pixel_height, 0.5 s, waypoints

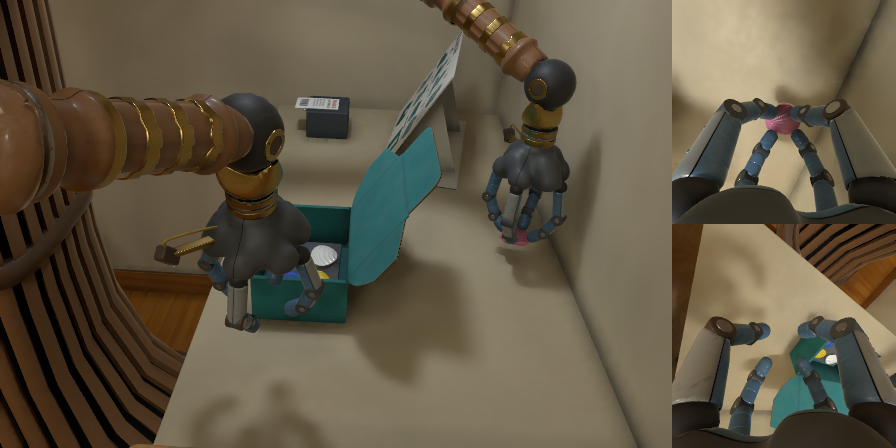R -83 538 667, 1 97 25, 30 -24 92, 61, tips 0 -40 179, 40 0 179, 0 41 179, -40 0 179. L 363 620 993, 0 100 0, 59 0 81, 36, tips 0 27 178, 28 1 178, -1 -29 178, -29 0 177. Base. Camera 689, 2 53 85, 100 -3 0

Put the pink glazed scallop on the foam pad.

R262296151500500500501t500500500i500500500m500500500r500500500 L472146192500506505486t500493496i487499494m501513494r511500494 B500500500
